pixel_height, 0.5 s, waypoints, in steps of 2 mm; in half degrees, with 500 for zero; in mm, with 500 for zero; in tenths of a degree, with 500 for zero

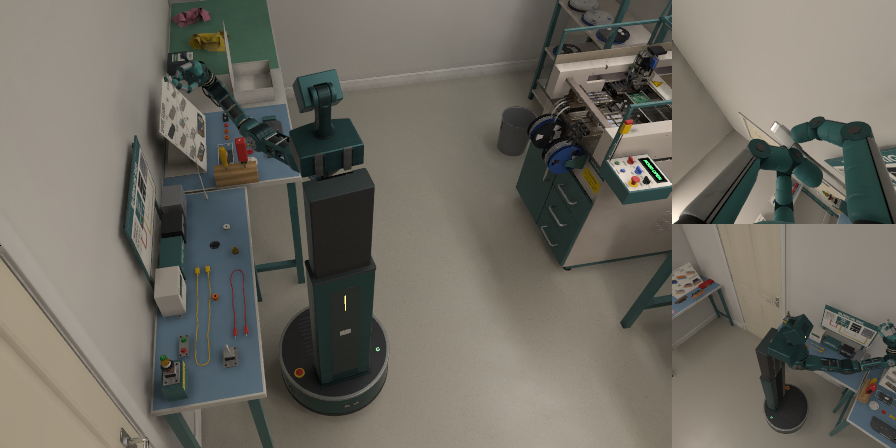R -593 1085 1628, -58 -38 -72, -24 92 -29, 27, tips 0 30 106, 15 9 136, -15 9 136. Base. Camera 2606, -1 75 66, 100 1 0

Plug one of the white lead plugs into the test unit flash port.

R169077761500500500496t500499501i471483470m528484471 B500500500
